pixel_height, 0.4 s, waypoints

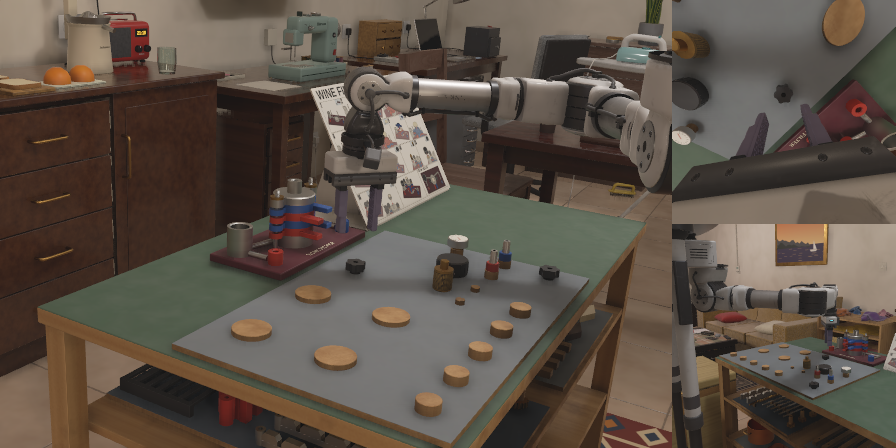R 59 405 1268, 0 100 1, -93 0 -37, 46. Base. Camera 497, 2 31 95, 100 -6 0

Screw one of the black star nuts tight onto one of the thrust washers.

R355262027499496500500 B500500500
